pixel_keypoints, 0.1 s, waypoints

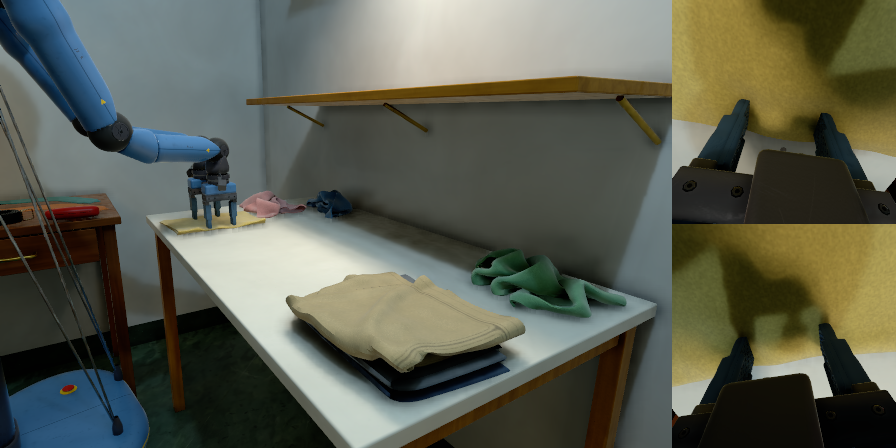R -358 -5 1353, 0 97 25, 84 -13 52, 66. L -438 -33 1465, 0 97 25, -84 13 -52, 66. Base. Camera 350, 0 -97 -25

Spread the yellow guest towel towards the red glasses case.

R383441501373501503397496499 L368432500359487502382484498 B500500500
